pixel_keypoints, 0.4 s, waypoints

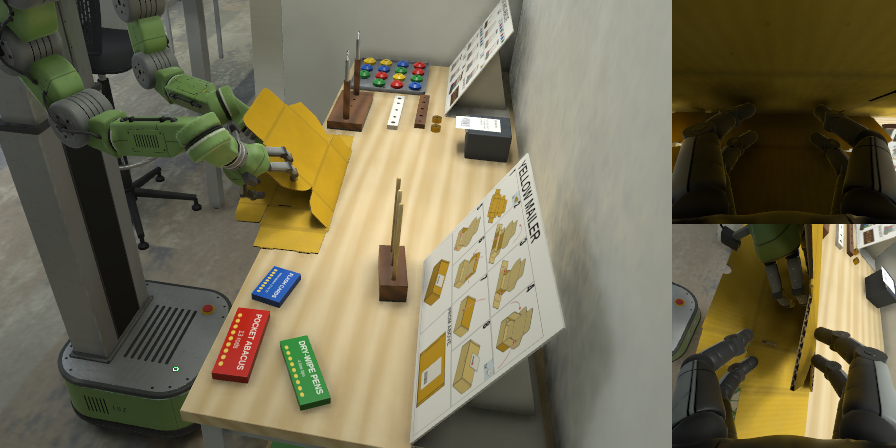R -135 -97 1253, 40 22 89, 86 -44 -28, 66, tips 19 -41 147, 18 41 146, -18 41 147, -18 -41 147. L -61 -136 1409, 80 56 20, 19 -56 81, 65, tips 18 41 146, 18 -40 147, -18 -40 147, -18 40 147. Base. Camera 1583, 2 -82 -58

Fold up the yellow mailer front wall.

R437388480443420485477408487t500500500i500499500m500500500r500500500 L434375503478405507469434501t500501500i500490500m500500500r500500500 B500500500
